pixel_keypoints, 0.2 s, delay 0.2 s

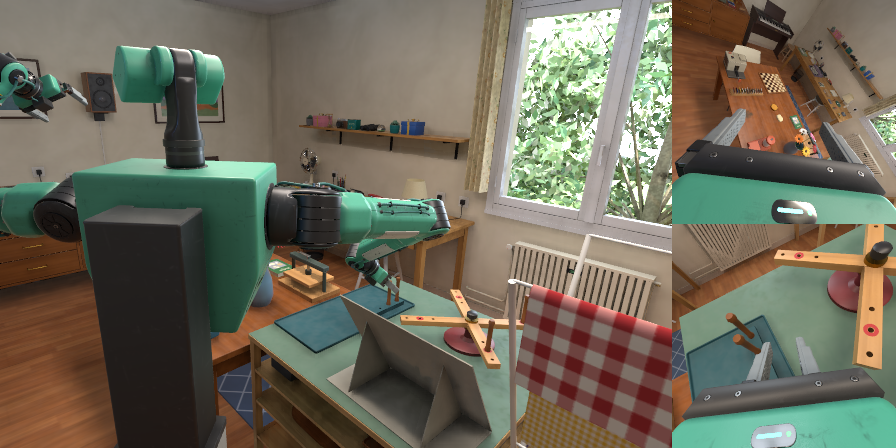R 208 233 1502, 65 60 47, 38 28 -88, 35. L -787 -332 1173, 3 16 99, 91 -42 4, 110. Base. Camera 786, 3 -96 -29

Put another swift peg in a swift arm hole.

R528564534540585539549593543 L197297500250314500208341500 B500500500
